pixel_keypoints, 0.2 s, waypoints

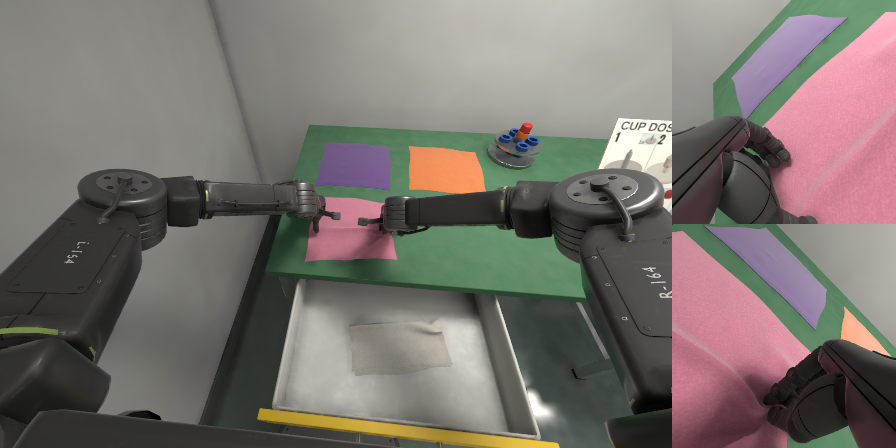R 137 15 740, 0 64 77, 14 -77 63, 0, tips 12 33 103, 21 41 105, 3 46 104, -11 39 102, -23 40 92. L -49 -10 757, 0 64 77, -15 76 -63, 54, tips 13 -4 104, 18 -70 105, 4 -72 105, -11 -70 103, -24 -74 92. Base. Head 5 50. Camera 1442, 0 -64 -77

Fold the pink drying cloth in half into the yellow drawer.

R554462500t503519491i495488494m500496499r501499500l500500500 L480448500480511494485477505t500504501i500491500m499493500r500492500l500494498 B500500500
